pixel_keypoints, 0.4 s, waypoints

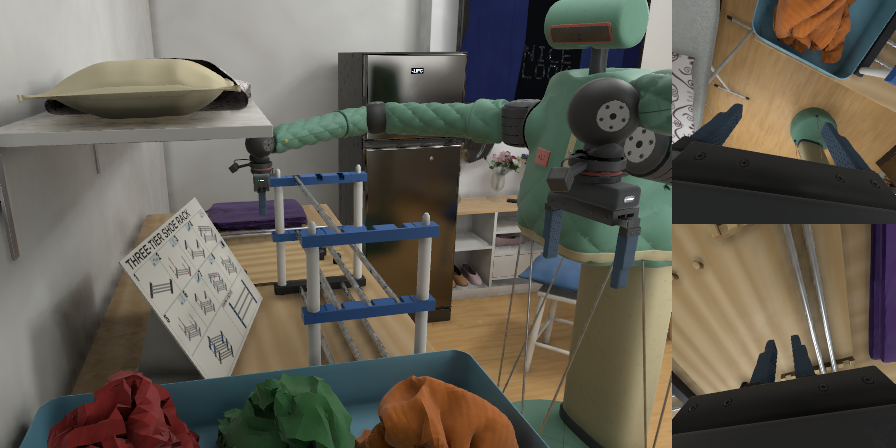R -228 -43 1700, 0 95 30, -13 -29 95, 21. L 346 55 766, 1 95 30, -40 -27 88, 110. Base. Camera 590, -1 -95 -30

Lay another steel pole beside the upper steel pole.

R420436534422492534420487533 L755432501 B500500500
